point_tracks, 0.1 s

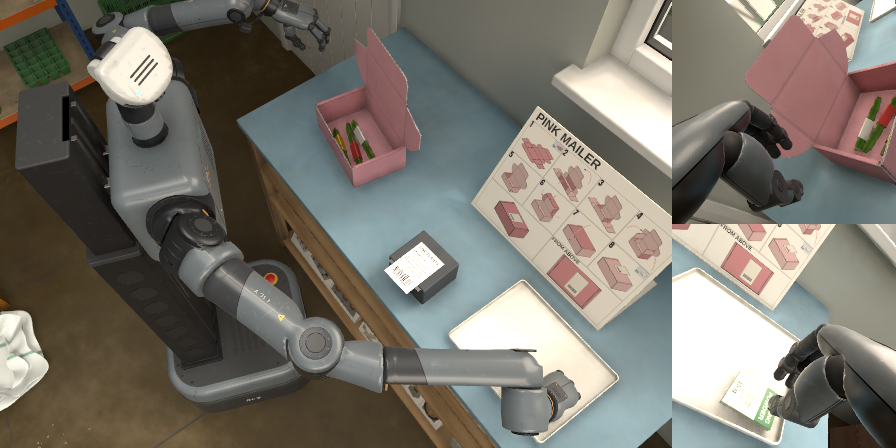R 403 342 1153, 7 51 86, 87 -46 20, 18, tips 17 30 124, 25 64 125, 6 64 125, -13 41 67. L -63 -462 1520, 31 43 85, -94 -2 35, 38, tips 17 -20 123, 26 -74 125, 6 -74 124, -13 -40 67. Base. Camera 1288, -7 -51 -86
0: (556.0, 380.4, 1.050)
1: (532.9, 402.9, 1.149)
2: (548.5, 392.8, 1.157)
3: (0.017, 0.030, 0.124)
4: (0.025, 0.064, 0.125)
5: (0.006, 0.064, 0.125)
6: (-0.013, 0.041, 0.067)
10: (293.5, 9.6, 1.418)
11: (300.3, 44.8, 1.530)
12: (320.9, 43.0, 1.510)
13: (0.017, -0.020, 0.123)
14: (0.026, -0.074, 0.125)
15: (0.006, -0.074, 0.124)
16: (-0.013, -0.040, 0.067)
base: (0.000, 0.000, 0.000)

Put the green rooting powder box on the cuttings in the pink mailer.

0: (550.9, 374.8, 1.069)
1: (530.1, 404.3, 1.160)
2: (550.1, 391.4, 1.170)
3: (0.017, 0.022, 0.124)
4: (0.026, 0.072, 0.125)
5: (0.006, 0.072, 0.125)
10: (293.3, 9.6, 1.419)
11: (300.1, 44.8, 1.531)
12: (320.8, 42.9, 1.510)
13: (0.016, -0.020, 0.123)
